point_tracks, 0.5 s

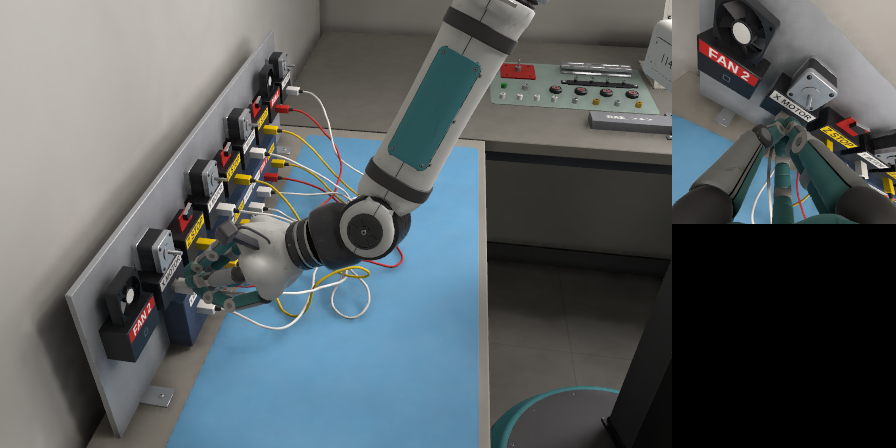R -175 68 814, -87 27 41, 32 -32 89, 2, tips 0 -6 149, 9 0 151, 0 6 149, -11 11 147, -11 -3 145. Camera 688, -1 -81 -59
0: (276.8, 252.2, 0.765)
1: (194.7, 279.4, 0.804)
2: (203.4, 272.6, 0.824)
3: (0.000, -0.006, 0.149)
4: (0.009, 0.000, 0.151)
5: (0.000, 0.006, 0.149)
6: (-0.011, 0.011, 0.147)
7: (-0.011, -0.003, 0.145)

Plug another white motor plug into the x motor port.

0: (265.4, 251.0, 0.765)
1: (183.4, 277.1, 0.804)
2: (191.5, 271.1, 0.822)
3: (0.000, 0.004, 0.143)
4: (-0.007, 0.002, 0.144)
5: (-0.004, -0.006, 0.144)
6: (-0.003, 0.004, 0.142)
7: (-0.005, -0.001, 0.142)
